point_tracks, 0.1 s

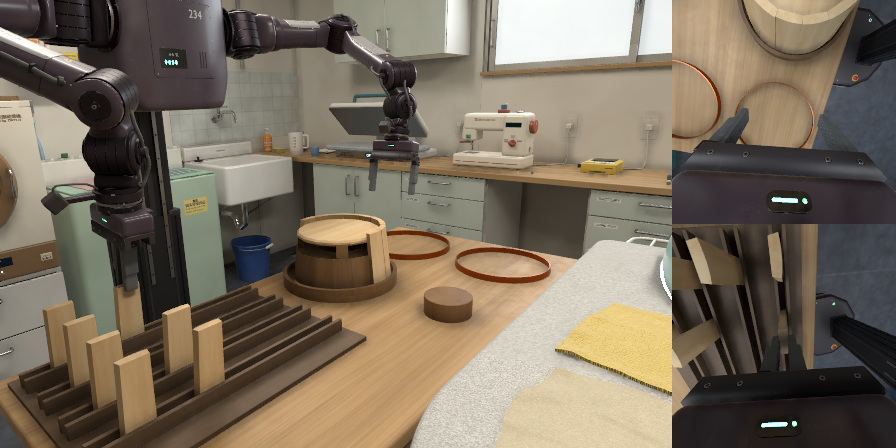R -333 90 750, -6 95 32, -75 -25 61, 11. L 143 -92 1213, -9 99 8, -84 -12 53, 100. Base. Camera 401, -3 -97 -26
0: (119.2, 207.7, 0.712)
1: (130.9, 282.8, 0.741)
2: (121.5, 276.4, 0.760)
10: (395.2, 140.4, 1.203)
11: (369.9, 185.4, 1.245)
12: (412.1, 189.2, 1.181)
base: (0.000, 0.000, 0.000)

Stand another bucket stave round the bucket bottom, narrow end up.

0: (118.4, 202.7, 0.710)
1: (128.5, 277.1, 0.742)
2: (122.4, 273.0, 0.754)
10: (395.2, 140.4, 1.203)
11: (370.0, 185.4, 1.245)
12: (412.2, 189.2, 1.181)
